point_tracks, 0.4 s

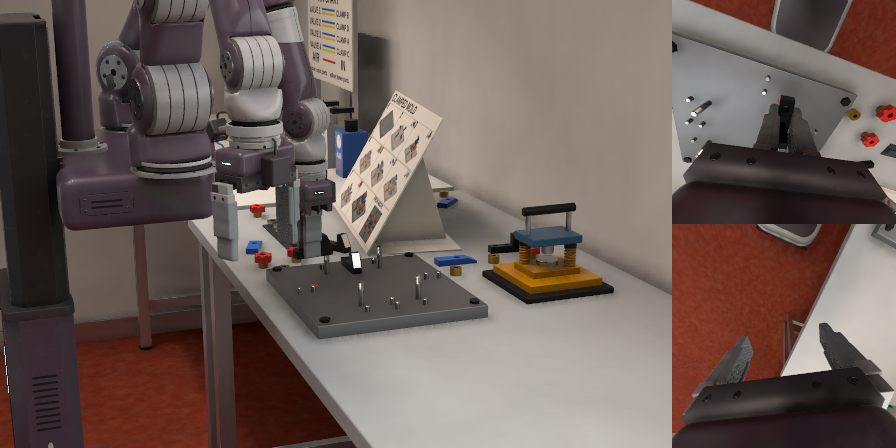R -98 22 1345, 2 97 25, 67 -20 72, 94. L -46 42 1814, 2 97 26, -43 -23 88, 18. Base. Camera 592, -1 -97 -26
0: (254.1, 146.7, 1.315)
1: (224.1, 249.9, 1.304)
2: (288.9, 231.1, 1.386)
10: (306.2, 178.7, 1.783)
11: (303.5, 244.7, 1.831)
12: (312.4, 250.1, 1.798)
base: (0.000, 0.000, 0.000)

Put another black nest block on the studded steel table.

10: (306.4, 198.9, 1.756)
11: (306.3, 266.8, 1.795)
12: (309.9, 270.1, 1.776)
